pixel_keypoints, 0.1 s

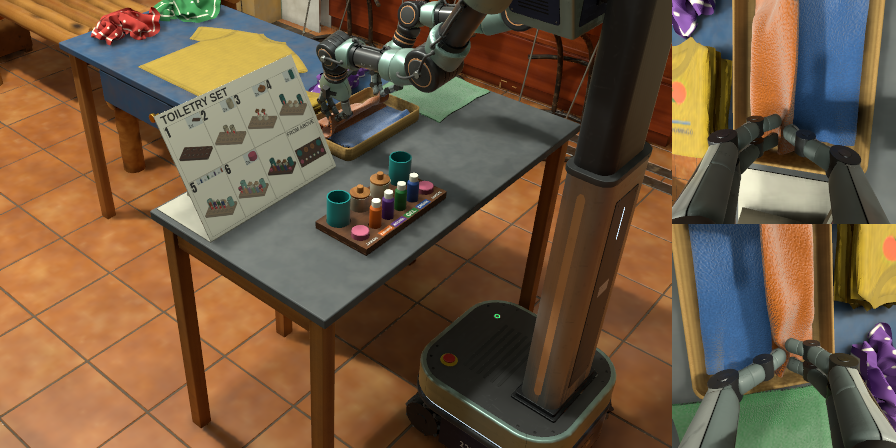R 127 -369 2237, -34 77 54, -72 -58 39, 0, tips 0 -6 142, 12 9 146, -12 9 145. L 0 -284 2113, 0 56 83, 72 58 -39, 2, tips 0 8 143, 12 -11 146, -12 -11 146. Base. Camera 1117, 1 -80 -60

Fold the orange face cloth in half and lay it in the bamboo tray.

R561243499t500514493i500487494m500488494 L499288499501338500497335498t500486493i500515494m500514494 B500500500
